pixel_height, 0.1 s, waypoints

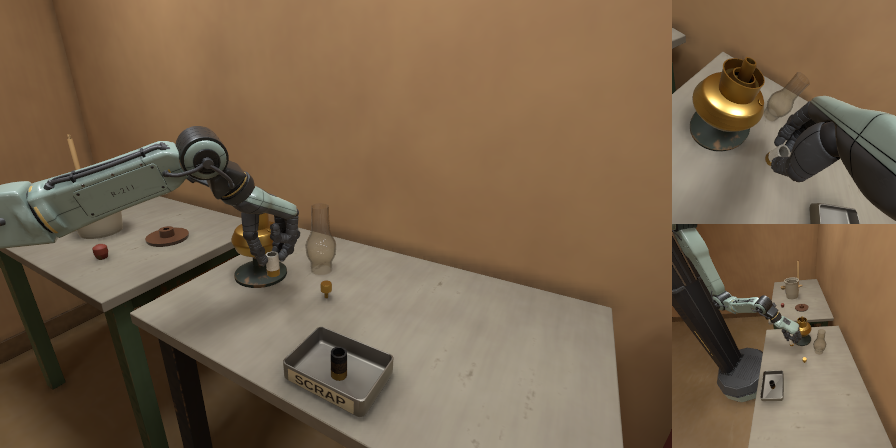R -135 347 686, 0 100 0, 73 0 68, 18, tips 19 36 149, 30 72 150, 8 73 150, -13 49 71. Camera 463, 0 38 92, 100 1 0

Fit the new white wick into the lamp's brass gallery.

R262205205500500500486t501512497i499495498m500495498r500502496
